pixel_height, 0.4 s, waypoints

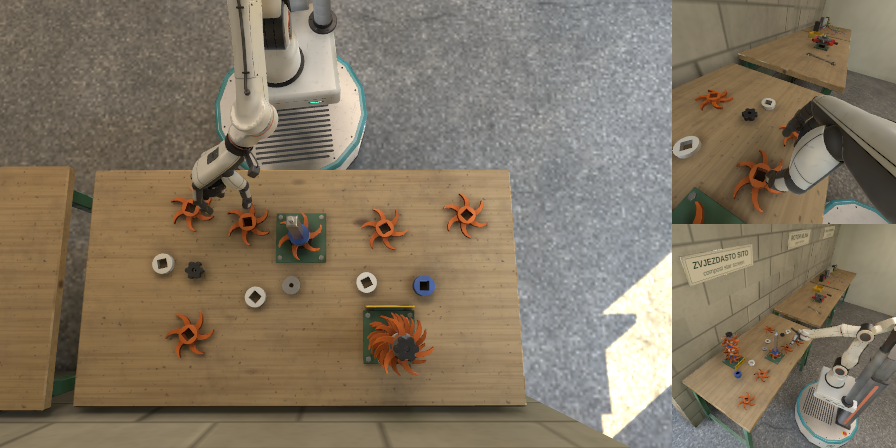R -289 1117 244, 8 89 -44, -99 2 -14, 50, tips 21 17 177, 22 115 178, 9 62 105, -14 57 94, -30 56 85. Base. Camera 1214, 0 98 17, 100 0 0

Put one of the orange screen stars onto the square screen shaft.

R187201077503537501501t501500500i500500500m500500500r500500499l500500500 B500500500
